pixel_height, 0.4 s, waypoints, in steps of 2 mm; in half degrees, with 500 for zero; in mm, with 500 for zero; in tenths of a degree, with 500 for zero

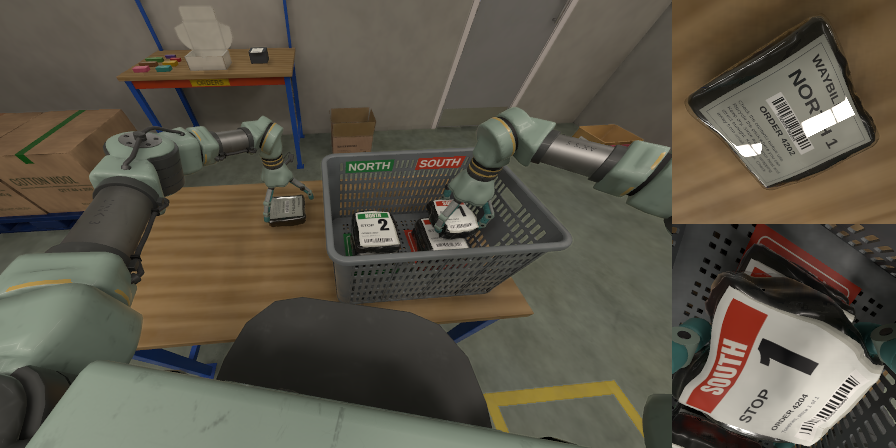R 314 453 396, 0 100 0, 9 0 -100, 102, tips 0 -63 146, 50 29 146, -48 28 147. L -182 539 553, 0 100 0, 99 0 13, 142, tips 0 96 138, 83 -48 138, -83 -48 138. Base. Camera 1312, 0 77 64, 100 0 0

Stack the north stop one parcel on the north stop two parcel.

R448225414500500500483t500507501i490494500m510494499 L284207367499500500500t500497503i497502503m504502503 B500500500
